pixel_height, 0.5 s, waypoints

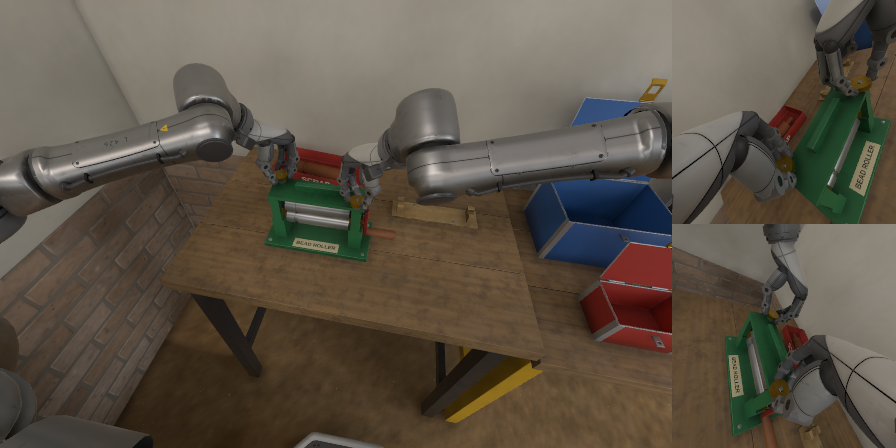R 46 410 442, 0 100 -1, -58 1 82, 19, tips 16 33 134, 28 70 136, 5 67 134, -11 45 62. L -123 413 522, -1 100 0, -66 -1 -75, 21, tips 16 -33 134, 25 -69 135, 7 -71 135, -11 -65 132. Base. Head 9 47. Camera 572, 0 74 67, 100 0 0

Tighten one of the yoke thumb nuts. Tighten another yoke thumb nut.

R358198162501582499484t506546476i494474490m501482491r500502498 L279174160500587499481t505456477i497524490m499518492r500500500 B500500500
